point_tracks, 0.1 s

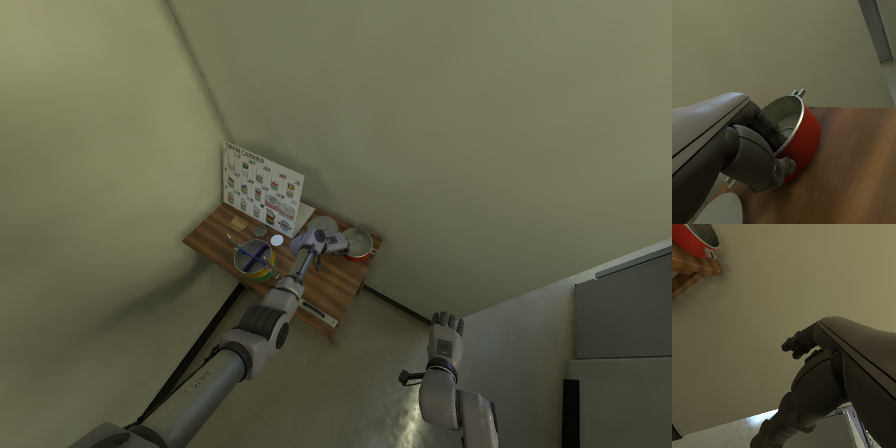R 303 331 656, 45 33 83, 18 -94 28, 96, tips 15 -12 123, 26 105 124, 5 106 125, -16 106 122, -40 102 103. L 29 120 932, 23 43 88, -88 48 -1, 0, tips 15 -41 123, 21 -53 125, 5 -50 125, -11 -52 121, -32 -66 109. Base. Head 12 58. Camera 886, 0 -54 -84
0: (435.4, 340.1, 0.556)
1: (437.4, 358.0, 0.639)
2: (439.4, 315.0, 0.672)
3: (0.015, -0.012, 0.123)
4: (0.026, 0.105, 0.124)
5: (0.005, 0.106, 0.125)
6: (-0.016, 0.106, 0.122)
7: (-0.040, 0.102, 0.103)
10: (335.6, 241.5, 0.827)
11: (339.9, 252.9, 0.932)
12: (344.1, 250.6, 0.932)
13: (0.015, -0.041, 0.123)
14: (0.021, -0.053, 0.125)
15: (0.005, -0.050, 0.125)
16: (-0.011, -0.052, 0.121)
17: (-0.032, -0.066, 0.109)
base: (0.000, 0.000, 0.000)
head: (0.206, 1.004)

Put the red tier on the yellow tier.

0: (435.4, 340.1, 0.556)
1: (437.4, 357.9, 0.639)
2: (439.4, 314.9, 0.672)
10: (335.5, 241.0, 0.823)
11: (339.9, 252.5, 0.928)
12: (344.2, 250.1, 0.928)
13: (0.021, -0.077, 0.102)
14: (0.019, -0.027, 0.112)
15: (0.005, -0.038, 0.119)
16: (-0.011, -0.046, 0.118)
17: (-0.032, -0.064, 0.109)
